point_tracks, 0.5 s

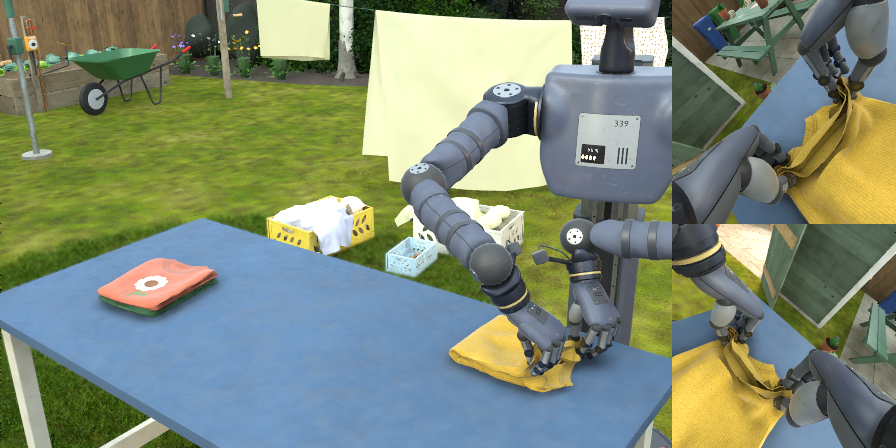R 366 249 1357, 0 84 54, 91 23 -36, 0, tips 15 37 123, 22 51 126, 3 47 125, -12 47 122, -28 49 109. L 472 247 1452, -14 89 44, -38 -46 81, 4, tips 16 -33 124, 21 -53 126, 2 -52 126, -13 -51 122, -29 -53 110. Base. Camera 785, -4 -93 -35
0: (546.4, 308.5, 1.292)
1: (530.7, 358.2, 1.361)
2: (541.8, 361.4, 1.354)
3: (0.015, 0.037, 0.123)
4: (0.022, 0.051, 0.126)
5: (0.003, 0.047, 0.125)
6: (-0.012, 0.047, 0.122)
7: (-0.028, 0.049, 0.109)
10: (596.3, 298.0, 1.400)
11: (574.1, 346.5, 1.462)
12: (582.0, 353.8, 1.442)
13: (0.016, -0.033, 0.124)
14: (0.021, -0.053, 0.126)
15: (0.002, -0.052, 0.126)
16: (-0.013, -0.051, 0.122)
17: (-0.029, -0.053, 0.110)
base: (0.000, 0.000, 0.000)

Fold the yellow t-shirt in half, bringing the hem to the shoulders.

0: (565.8, 320.3, 1.295)
1: (540.4, 363.3, 1.373)
2: (551.0, 367.8, 1.367)
3: (0.022, 0.079, 0.098)
4: (0.018, 0.022, 0.110)
5: (0.006, 0.035, 0.117)
7: (-0.027, 0.049, 0.109)
10: (597.1, 298.9, 1.397)
11: (565.5, 338.4, 1.485)
12: (595.4, 365.3, 1.412)
13: (0.015, 0.000, 0.122)
14: (0.021, -0.084, 0.125)
15: (0.005, -0.089, 0.124)
16: (-0.012, -0.086, 0.120)
17: (-0.028, -0.086, 0.109)
